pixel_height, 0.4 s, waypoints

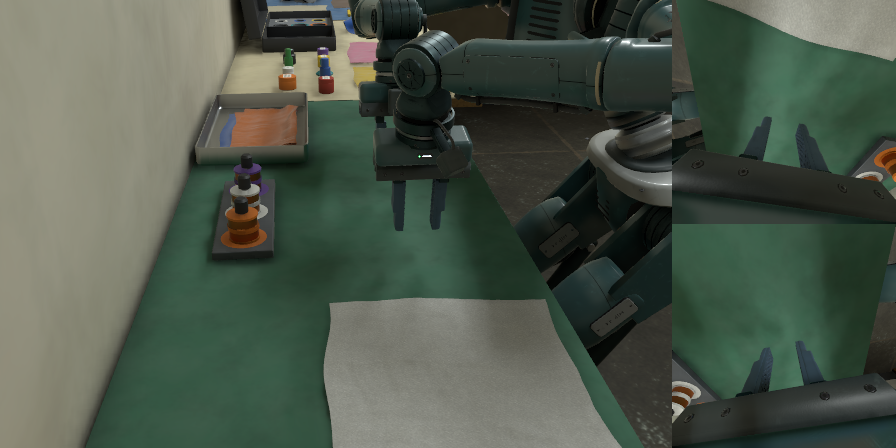R 88 394 998, 1 98 -17, 100 -1 4, 33. L 97 392 795, 0 98 17, -100 1 -5, 35. Base. Camera 449, -1 45 89, 100 1 0

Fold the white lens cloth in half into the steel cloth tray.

R396161055 L416218058 B500557500
